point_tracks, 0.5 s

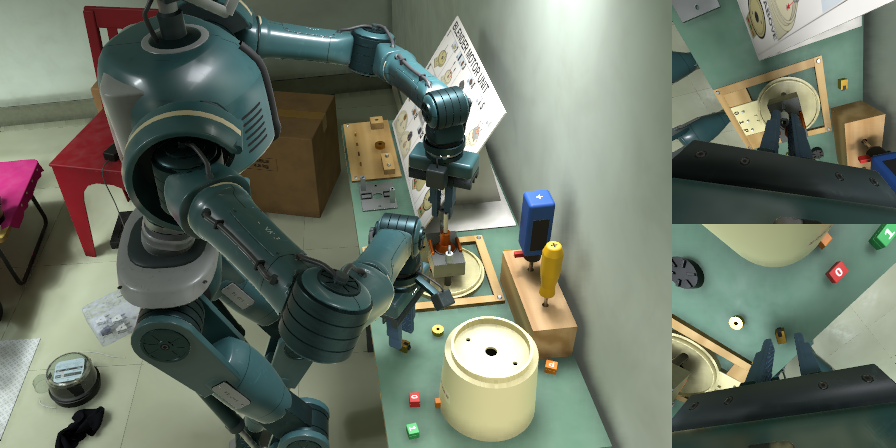R 107 178 1181, 7 78 63, -54 56 -63, 30. L 190 -25 1293, 7 78 63, 90 23 -38, 12. Base. Camera 1734, -7 -77 -63
0: (399.2, 278.7, 1.106)
1: (407.7, 322.3, 1.197)
2: (393.1, 342.2, 1.165)
10: (443.0, 152.8, 1.218)
11: (449.9, 210.9, 1.287)
12: (432.8, 207.0, 1.299)
base: (0.000, 0.000, 0.000)

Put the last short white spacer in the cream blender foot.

0: (399.3, 278.6, 1.106)
1: (407.8, 322.2, 1.196)
2: (393.1, 342.1, 1.165)
10: (442.6, 156.0, 1.222)
11: (446.3, 213.0, 1.293)
12: (435.5, 210.5, 1.301)
